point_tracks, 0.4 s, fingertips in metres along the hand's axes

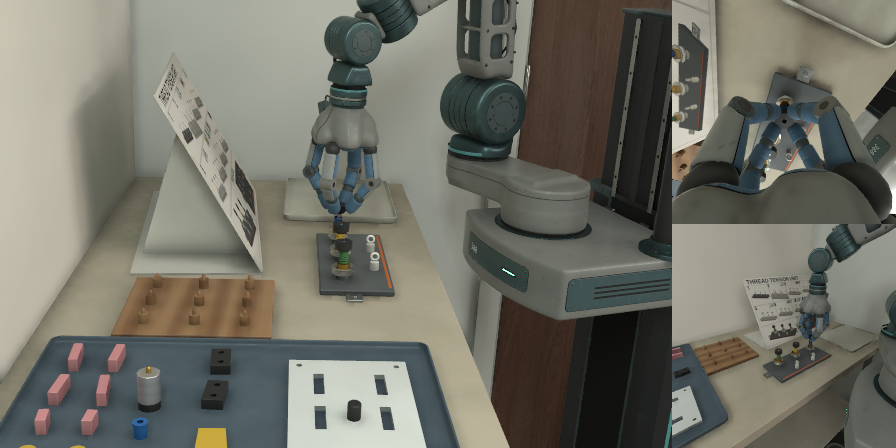R 5 -38 1446, -8 95 30, 91 19 -36, 20, tips 0 -19 157, 20 0 157, 0 20 157, -19 0 157. Base. Camera 504, 4 -95 -32
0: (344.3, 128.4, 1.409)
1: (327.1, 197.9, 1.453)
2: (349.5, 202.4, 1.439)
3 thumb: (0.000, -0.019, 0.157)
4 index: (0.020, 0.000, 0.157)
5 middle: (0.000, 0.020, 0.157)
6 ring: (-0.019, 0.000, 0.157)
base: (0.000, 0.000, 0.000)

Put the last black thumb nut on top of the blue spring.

0: (344.1, 132.7, 1.411)
1: (331.0, 202.8, 1.452)
2: (345.1, 205.6, 1.443)
3 thumb: (0.000, -0.010, 0.153)
4 index: (0.004, 0.001, 0.149)
5 middle: (0.000, 0.007, 0.150)
6 ring: (-0.004, 0.001, 0.150)
